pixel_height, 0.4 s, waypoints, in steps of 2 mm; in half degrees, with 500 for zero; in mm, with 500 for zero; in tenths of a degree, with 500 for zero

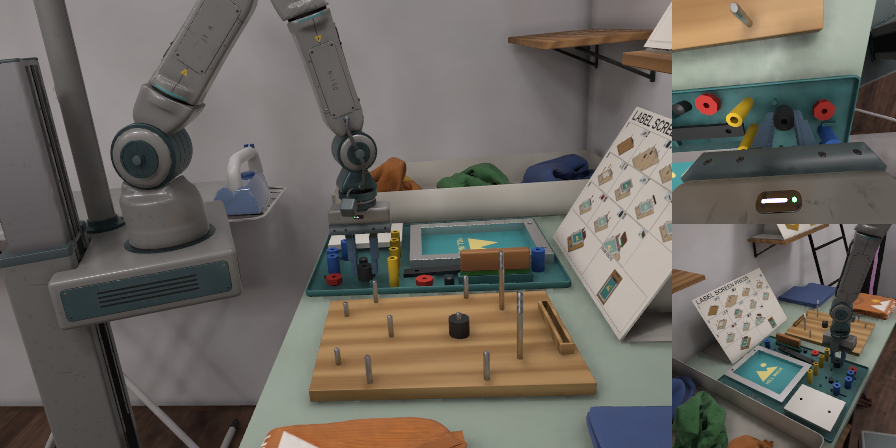R 11 419 988, 0 100 0, -99 0 13, 27. Base. Camera 1256, -3 32 95, 99 10 0

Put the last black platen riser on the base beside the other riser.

R365243452500505500473 B500500500
